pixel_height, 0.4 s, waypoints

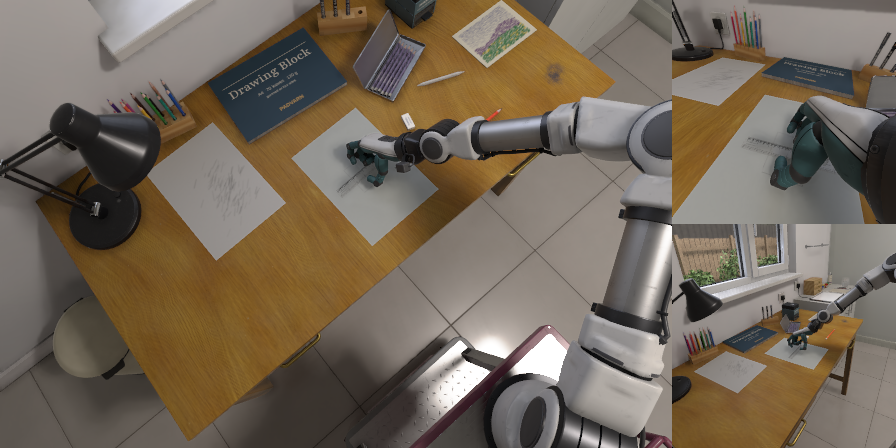R 8 962 425, -37 87 -31, -65 0 76, 26, tips 16 19 108, 16 76 108, 6 44 74, -10 40 65. Camera 981, -5 95 30, 100 5 0

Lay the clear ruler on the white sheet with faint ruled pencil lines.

R367172080485500518503t500497500i500501500m500500501r500500501
